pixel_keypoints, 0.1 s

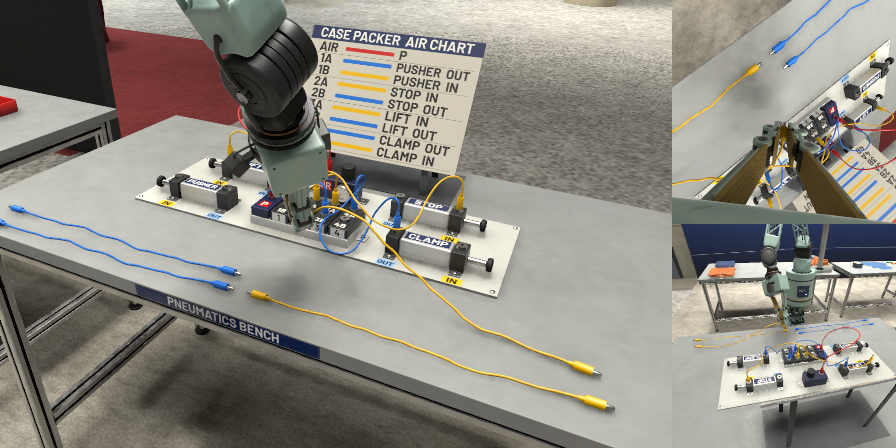R -61 -15 915, 4 48 87, -38 -80 46, 12. Camera 567, 3 -87 -49

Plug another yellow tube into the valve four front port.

R452425499469490503463476497
